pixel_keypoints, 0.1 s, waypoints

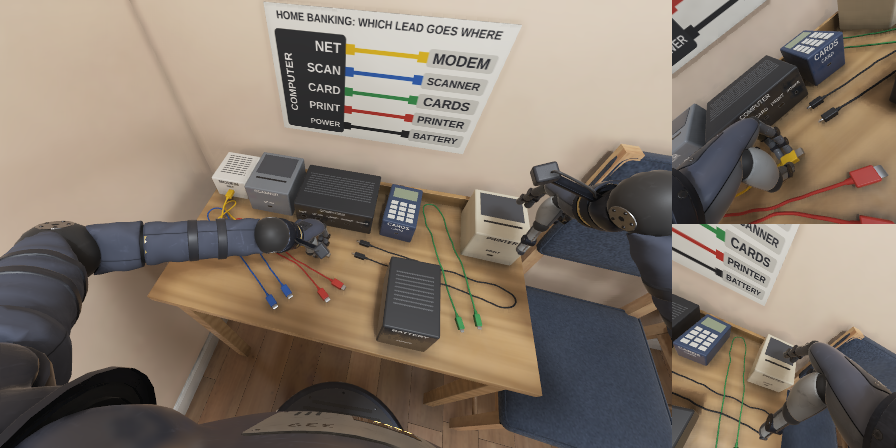R 350 -1 534, -13 53 84, 40 -74 54, 96, tips 15 -12 123, 23 106 124, 6 106 125, -10 41 66, -21 39 60. L -45 72 768, 12 62 77, -44 73 -52, 11, tips 16 -36 123, 23 -63 125, 5 -62 124, -9 -40 61, -21 -40 55. Base. Head 9 54. Camera 685, 0 -58 -81

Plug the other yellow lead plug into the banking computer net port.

R739434500t500500500i499500500m499500500r500500500l501499501 L468477457477526468479517462t503474488i498515495m500513494r499500497l500500499 B500500500 E500500
